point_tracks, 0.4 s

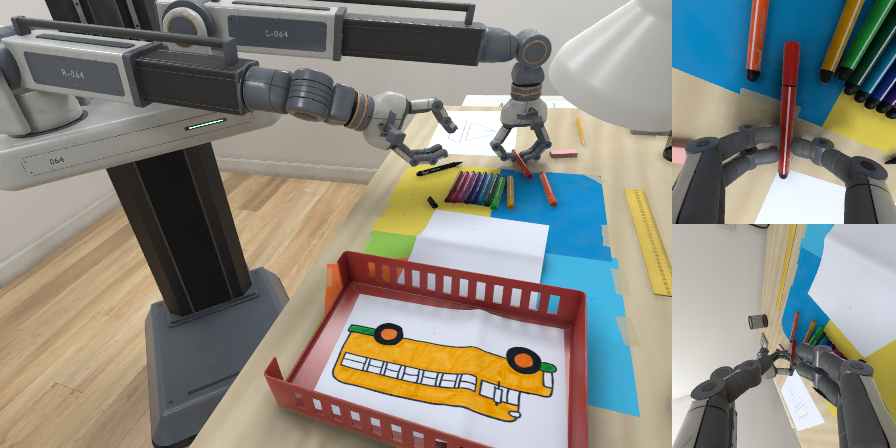R 183 -147 774, 92 20 35, -35 83 43, 25, tips 0 -22 145, 12 21 147, -12 21 146. L 414 -143 1018, 12 83 54, -99 8 11, 8, tips 0 14 129, 12 -11 131, -12 -11 131. Camera 496, -12 -83 -55
0: (380.1, 118.0, 0.733)
1: (447.4, 125.7, 0.765)
2: (435.4, 149.7, 0.784)
3: (0.000, -0.022, 0.145)
4: (0.012, 0.021, 0.147)
5: (-0.012, 0.021, 0.146)
10: (523.1, 108.4, 0.952)
11: (511.3, 160.3, 1.019)
12: (524.0, 159.2, 1.016)
13: (0.000, 0.014, 0.129)
14: (0.012, -0.011, 0.131)
15: (-0.012, -0.011, 0.131)

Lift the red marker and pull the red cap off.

0: (380.1, 118.0, 0.733)
1: (447.3, 125.8, 0.765)
2: (435.5, 149.7, 0.784)
4: (0.012, 0.021, 0.146)
10: (524.0, 101.0, 0.944)
11: (513.9, 153.6, 1.011)
12: (523.1, 152.8, 1.008)
13: (0.000, 0.011, 0.128)
14: (0.012, -0.008, 0.130)
15: (-0.012, -0.008, 0.130)
